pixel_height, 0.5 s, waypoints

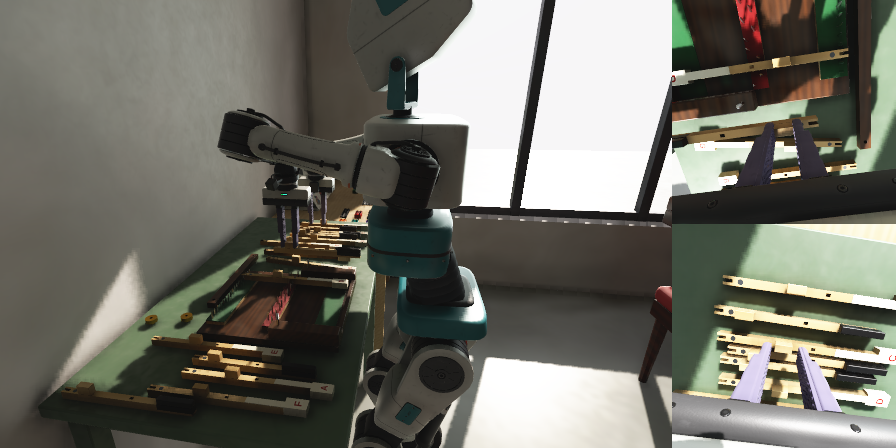R -76 466 1321, 0 100 0, 98 0 -18, 36. L -140 415 988, 0 100 1, -99 -1 17, 25. Base. Camera 525, 0 34 94, 100 1 0

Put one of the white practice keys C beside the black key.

R316219060 L256253113500500500490 B500500500
